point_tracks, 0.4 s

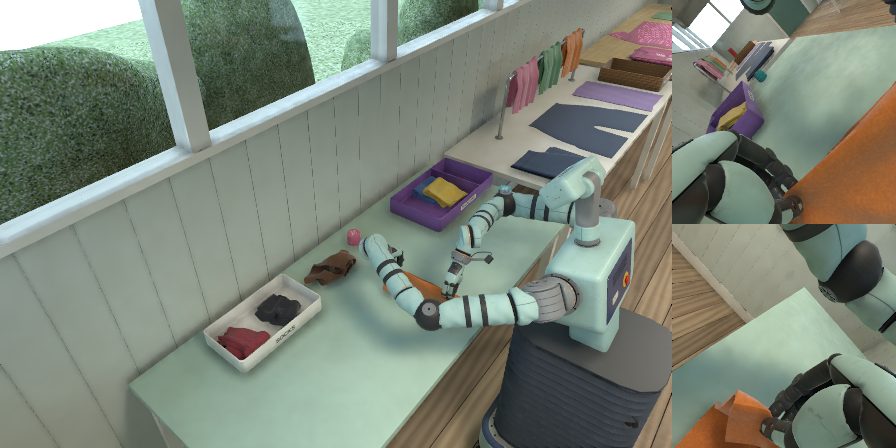R 375 232 1614, 1 83 56, -67 42 -61, 0, tips 17 35 103, 18 49 104, 4 47 103. L 209 155 1731, 11 75 66, -63 56 -53, 1, tips 13 -36 102, 18 -50 104, 3 -49 103. Base. Camera 1267, -5 -80 -59
0: (454.6, 265.4, 1.546)
1: (451.7, 292.5, 1.620)
2: (448.4, 295.6, 1.608)
3: (0.017, 0.035, 0.103)
4: (0.018, 0.049, 0.104)
5: (0.004, 0.047, 0.103)
10: (393.6, 242.7, 1.652)
11: (393.1, 269.2, 1.725)
12: (396.5, 265.7, 1.736)
13: (0.013, -0.036, 0.102)
14: (0.018, -0.050, 0.104)
15: (0.003, -0.049, 0.103)
base: (0.000, 0.000, 0.000)

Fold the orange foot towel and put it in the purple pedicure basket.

0: (458.2, 264.9, 1.570)
1: (455.3, 291.6, 1.643)
2: (452.1, 294.7, 1.631)
3: (0.015, 0.047, 0.098)
4: (0.017, 0.040, 0.101)
5: (0.004, 0.045, 0.103)
10: (398.2, 241.7, 1.678)
11: (397.1, 268.3, 1.750)
12: (400.3, 265.0, 1.761)
13: (0.015, -0.045, 0.098)
14: (0.017, -0.042, 0.101)
15: (0.003, -0.047, 0.103)
